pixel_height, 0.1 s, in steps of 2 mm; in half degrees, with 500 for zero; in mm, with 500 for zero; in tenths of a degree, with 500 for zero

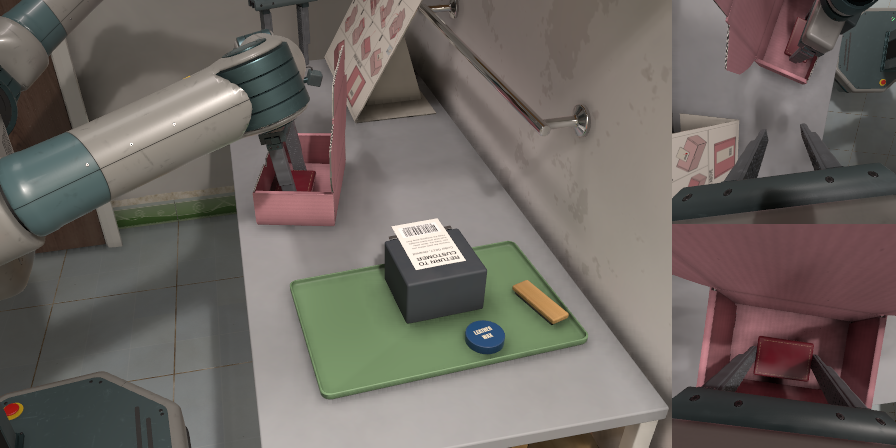R -104 654 1096, 17 98 -1, -9 0 -100, 99. L -118 496 1313, 0 100 -1, -90 0 -43, 60. Base. Camera 1412, -2 57 82, 100 4 0

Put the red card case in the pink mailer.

R295181379500500500510 L287060458 B500500500
